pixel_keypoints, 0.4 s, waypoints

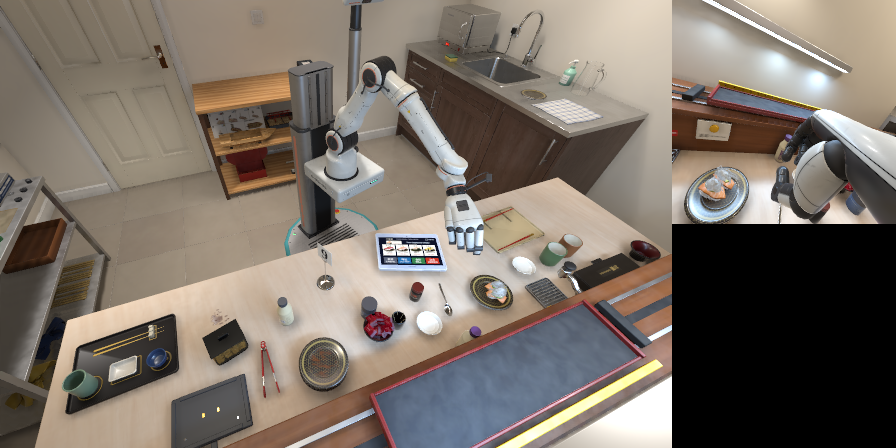R 461 90 1004, 25 88 40, -15 45 -88, 1, tips 24 50 155, 26 83 157, 9 62 105, -14 57 94, -30 56 85. Base. Camera 985, 0 -70 -72

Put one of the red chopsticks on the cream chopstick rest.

R633491500633535504636543495t500500500i500501500m500500500r500500500l501500499 B499522532
